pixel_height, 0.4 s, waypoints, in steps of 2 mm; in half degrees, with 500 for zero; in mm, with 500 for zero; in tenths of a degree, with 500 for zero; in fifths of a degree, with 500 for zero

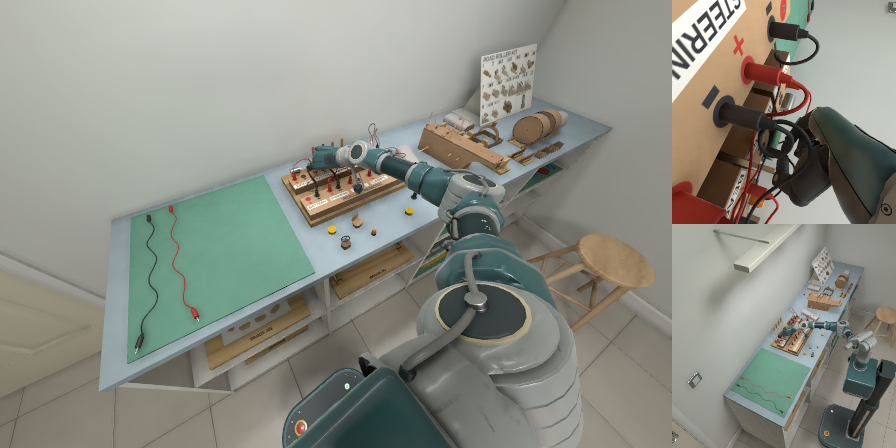R -52 514 698, -17 55 82, -98 0 -21, 0, tips 17 34 106, 19 56 108, 6 44 71, -10 40 63, -21 40 57. Base. Head -36 52. Camera 1396, 0 79 62, 100 0 0

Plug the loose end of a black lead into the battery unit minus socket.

R321161441500500500499t503525484i505478483m500500496r500500496l500500497 B500500500 E500500
